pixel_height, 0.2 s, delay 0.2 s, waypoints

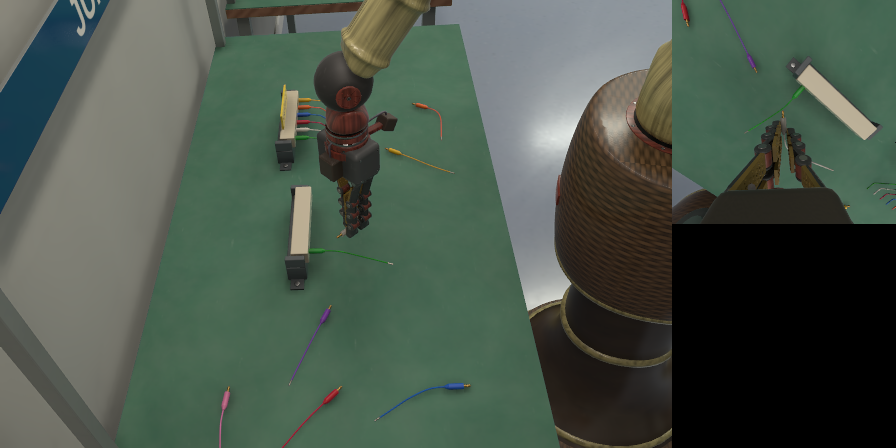R -24 784 743, 0 100 0, -67 0 74, 8. Base. Camera 879, -5 73 68, 100 7 0

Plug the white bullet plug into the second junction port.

R344229065501564500492 B500501500
